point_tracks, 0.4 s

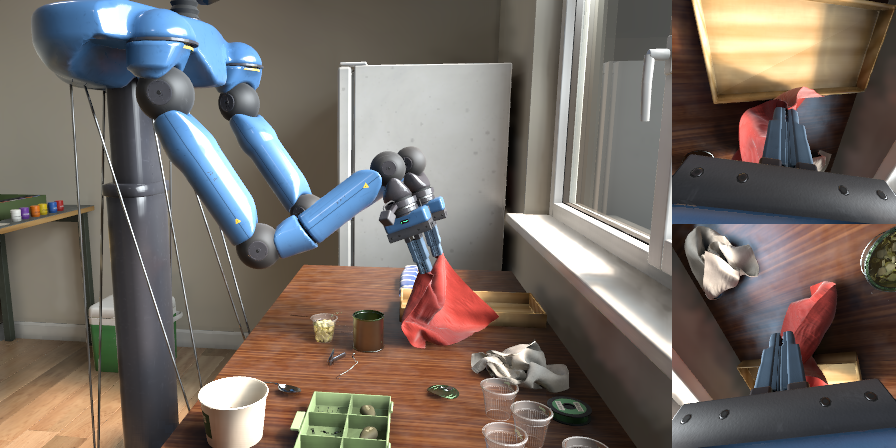R 190 91 1182, 36 93 4, -88 32 35, 2. L 244 64 1342, 30 95 8, 92 -26 -30, 1. Base. Camera 1215, 0 -99 -17
0: (403.9, 213.3, 1.177)
1: (428.5, 264.1, 1.178)
2: (419.0, 267.1, 1.186)
10: (421.6, 202.2, 1.332)
11: (439.9, 248.3, 1.339)
12: (431.3, 250.4, 1.345)
base: (0.000, 0.000, 0.000)

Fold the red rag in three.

0: (404.4, 196.2, 1.171)
1: (429.3, 247.2, 1.172)
2: (419.4, 250.4, 1.180)
10: (422.3, 187.0, 1.326)
11: (440.5, 233.4, 1.332)
12: (432.1, 235.6, 1.339)
